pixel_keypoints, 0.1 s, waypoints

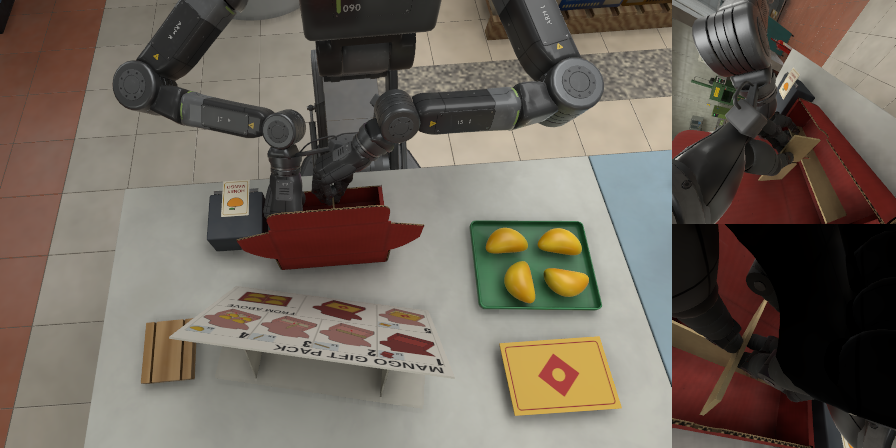R -85 8 913, 3 52 86, -7 85 -51, 0, tips 15 39 124, 24 51 125, 6 54 125, -10 43 55, -22 42 51. L -6 -56 860, -3 72 70, 100 -1 5, 0, tips 15 -41 124, 24 -54 126, 6 -54 125, -10 -43 56, -22 -42 51. Base. Camera 894, -3 -40 -92

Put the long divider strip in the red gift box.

R455459507462498508460513505t503514495i497491496m500495497r500500500l501499501 L494393515497465513488465513t502486495i498508497m500506496r500501500l500500500 B500500500
